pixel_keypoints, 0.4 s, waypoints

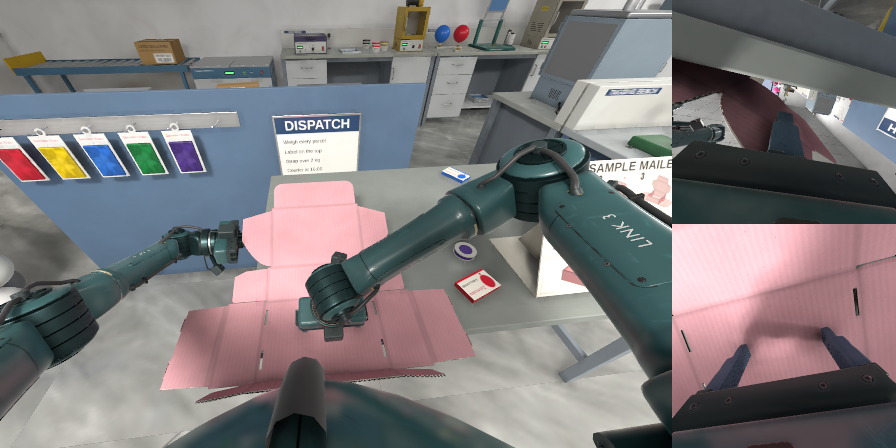R -9 206 518, -2 54 84, 100 -6 7, 100. L -178 39 655, 97 -5 24, -21 -65 73, 0. Base. Head -6 42. Camera 1317, 0 -74 -67

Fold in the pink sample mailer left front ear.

R495629519465655514525647514 L373522395428516373427526370 B500500500
